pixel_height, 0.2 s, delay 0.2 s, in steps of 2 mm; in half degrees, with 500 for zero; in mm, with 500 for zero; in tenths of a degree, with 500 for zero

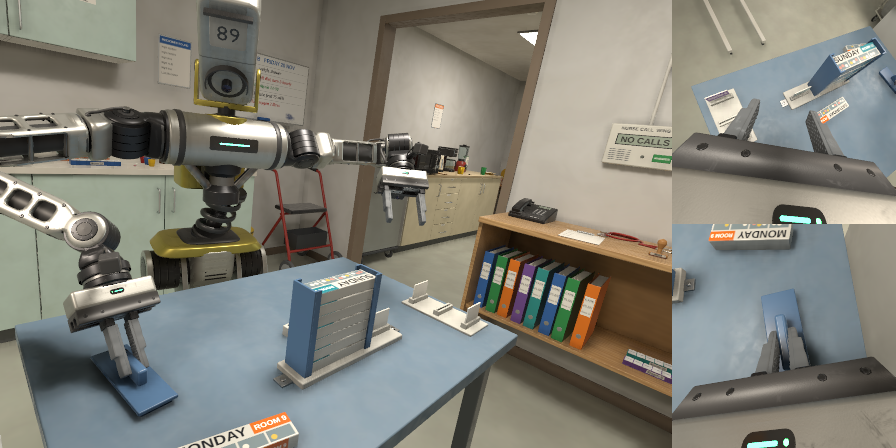R -250 362 474, 50 77 -40, -63 0 -78, 13. L 178 166 811, 9 72 -69, -99 0 -13, 66. Base. Camera 1232, 3 24 97, 99 -13 0

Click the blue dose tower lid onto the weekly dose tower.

R132364435500500500487 B500500500
